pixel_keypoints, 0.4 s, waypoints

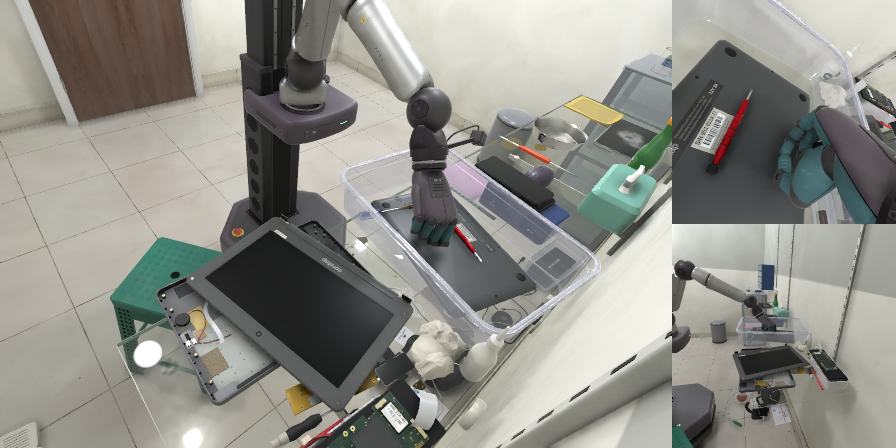R 176 29 702, -12 71 69, 23 70 -68, 0, tips 17 40 105, 19 53 108, 7 44 68, -10 41 60, -22 40 55. Camera 503, 12 -71 -70

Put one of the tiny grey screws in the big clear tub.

R610453507587519506591530507t500502499i500498498m500500499r500500500l500500500
